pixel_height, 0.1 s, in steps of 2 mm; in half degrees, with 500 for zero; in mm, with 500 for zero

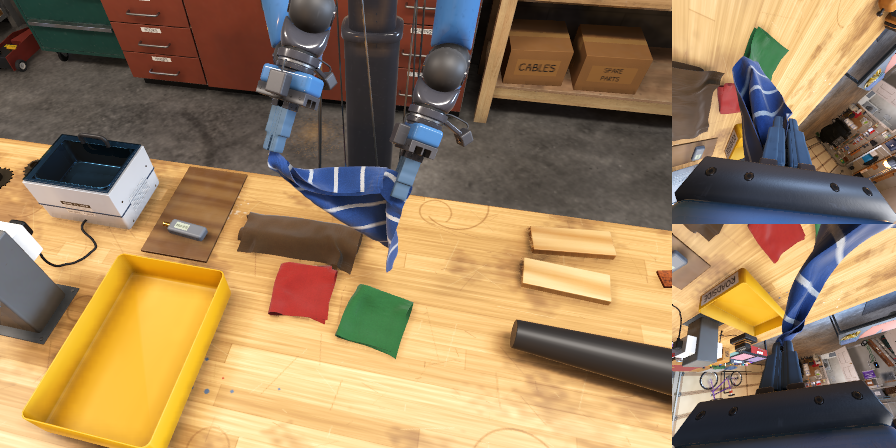R -126 540 607, -32 71 -62, 86 -6 -51, 2. L 87 643 586, -36 71 -61, 15 -60 -79, 7. Camera 1799, -3 78 62, 100 4 0

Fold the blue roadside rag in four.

R274146625504491500498 L407186588498504486499
